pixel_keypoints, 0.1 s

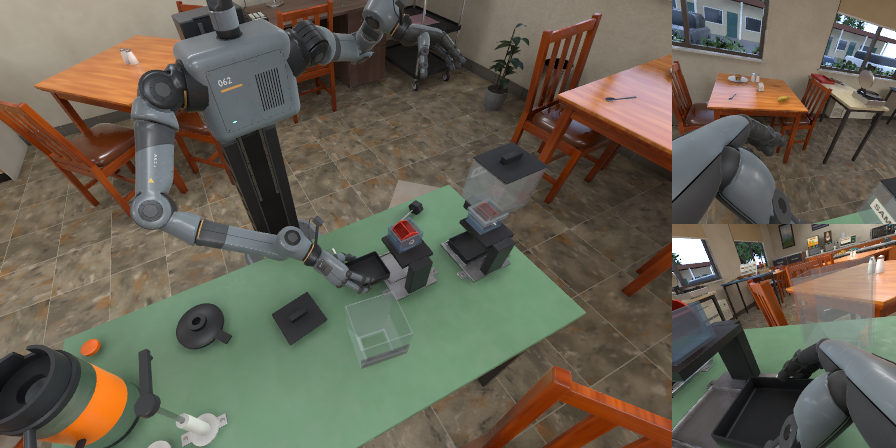R 70 133 904, 74 15 65, 42 65 -63, 80, tips 14 -3 124, 27 89 126, 6 98 124, -14 42 56. L 285 -423 851, 38 92 6, -89 39 -24, 96, tips 17 13 122, 29 -106 123, 6 -107 125, -18 -107 121. Base. Camera 840, -7 -65 -76

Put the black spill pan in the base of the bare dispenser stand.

R492564500516552495531584505t500515502i500496500m500490500r500500501 L588201500 B500500500
